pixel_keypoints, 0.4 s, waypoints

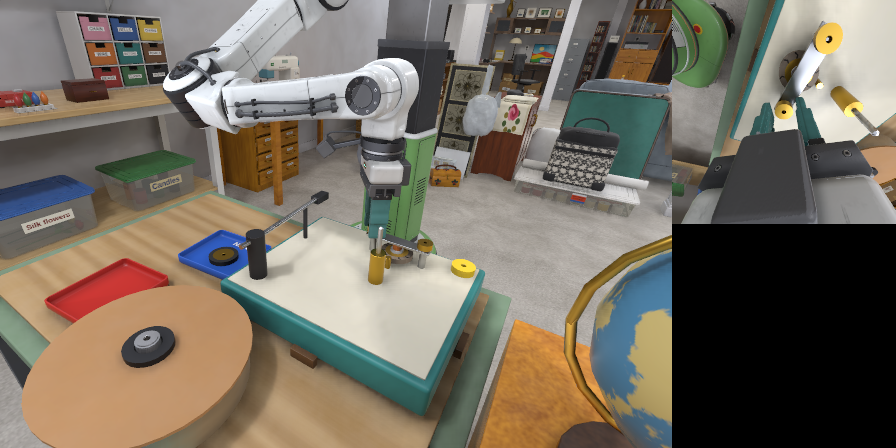R 67 1 609, -3 88 47, 9 47 -88, 34. Base. Camera 1208, 4 -88 -47

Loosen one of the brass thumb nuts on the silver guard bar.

R544401501534497474542504529 B500500500
